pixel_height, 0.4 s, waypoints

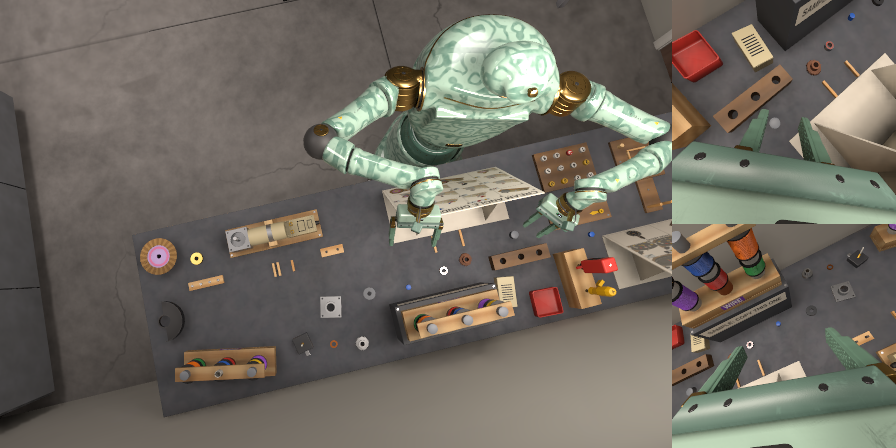R 225 1131 89, -1 77 -63, -100 0 2, 110. L 634 1251 139, -35 84 -41, -77 -1 64, 43. Base. Camera 1405, 1 99 12, 100 -1 0

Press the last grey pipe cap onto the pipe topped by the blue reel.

R412240274 L521230076501500499500 B500500500
